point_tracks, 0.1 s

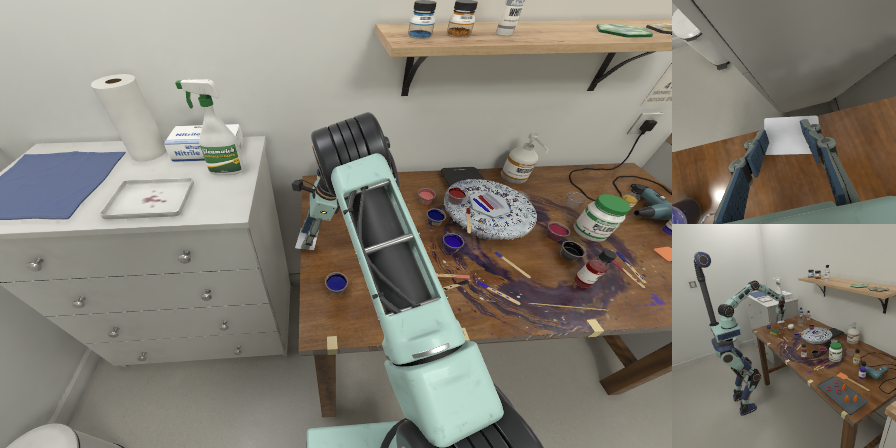R -92 37 930, -36 67 64, -7 -71 70, 56. Base. Head -4 45. Camera 706, 0 -71 -71
0: (318.2, 207.7, 0.852)
1: (305.7, 244.1, 0.903)
2: (305.6, 226.0, 0.956)
base: (0.000, 0.000, 0.000)
head: (-0.069, 0.784)

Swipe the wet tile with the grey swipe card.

0: (318.2, 207.0, 0.850)
1: (305.3, 243.3, 0.901)
2: (305.5, 225.2, 0.955)
